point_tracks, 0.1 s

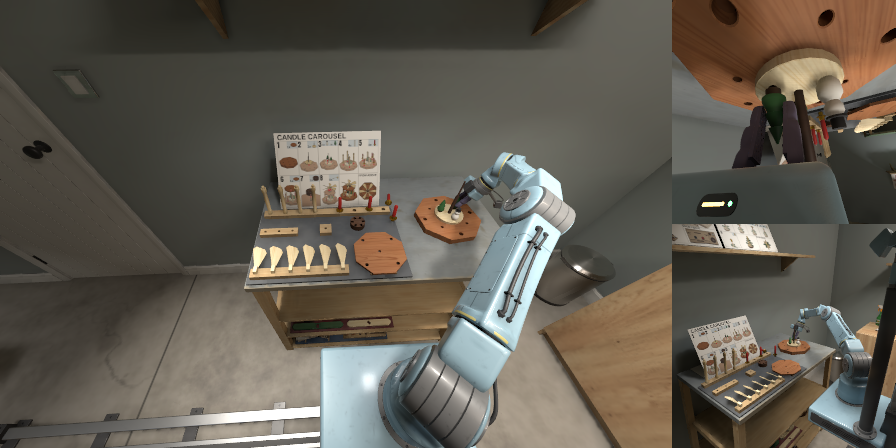R 476 -78 868, -44 55 71, -21 71 -68, 20. Base. Camera 661, 0 -68 -73
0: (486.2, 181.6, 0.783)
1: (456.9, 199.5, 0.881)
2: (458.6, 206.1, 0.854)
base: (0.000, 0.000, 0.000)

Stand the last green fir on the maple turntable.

0: (485.6, 182.6, 0.786)
1: (456.9, 201.9, 0.878)
2: (457.8, 205.2, 0.864)
